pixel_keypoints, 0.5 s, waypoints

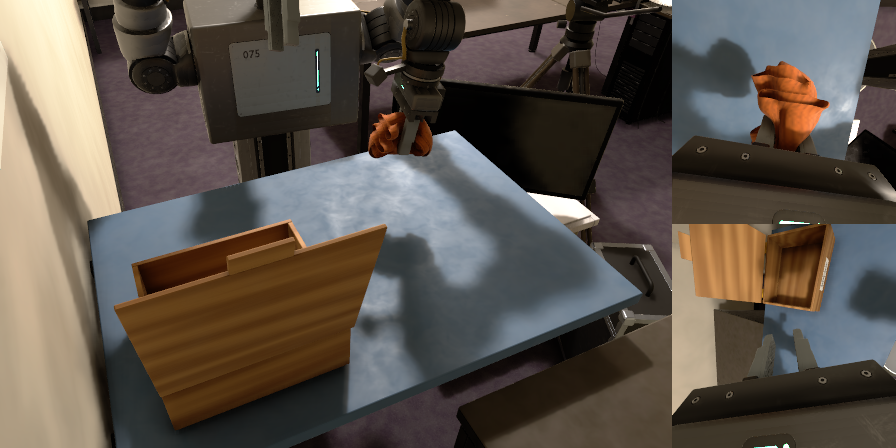R -73 -256 733, 5 99 9, -65 -3 76, 26. L 116 -142 931, -15 76 63, -18 -65 74, 19. Base. Camera 652, 0 -75 -66

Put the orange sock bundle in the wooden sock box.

R441114500 L581284500562372496567386504 B505500464
